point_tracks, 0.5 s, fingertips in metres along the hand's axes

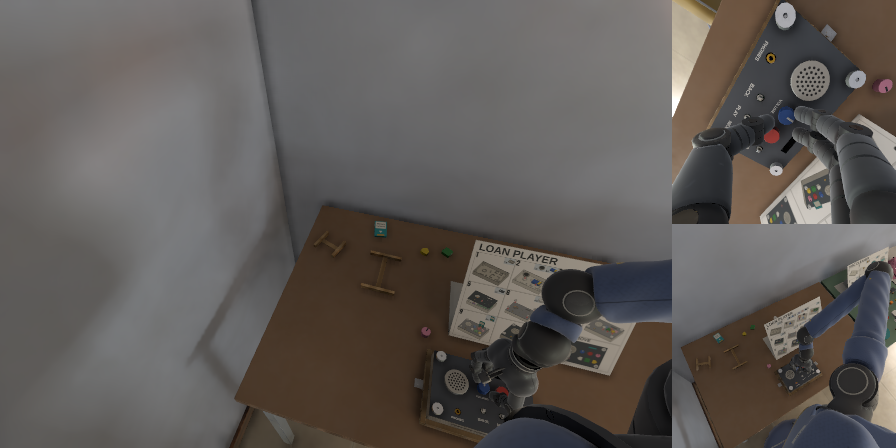R 363 380 764, 0 66 75, -27 -72 64, 24, tips 0 -24 176, 15 23 178, -15 23 178. Base. Camera 923, -1 -68 -74
0: (509.7, 367.3, 0.674)
1: (494.4, 393.8, 0.750)
2: (483.7, 374.4, 0.778)
3 thumb: (0.000, -0.024, 0.176)
4 index: (0.015, 0.023, 0.178)
5 middle: (-0.015, 0.023, 0.178)
base: (0.000, 0.000, 0.000)

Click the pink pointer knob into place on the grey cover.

0: (511.1, 365.2, 0.667)
1: (495.9, 392.5, 0.743)
2: (484.7, 372.3, 0.772)
4 index: (0.015, 0.024, 0.178)
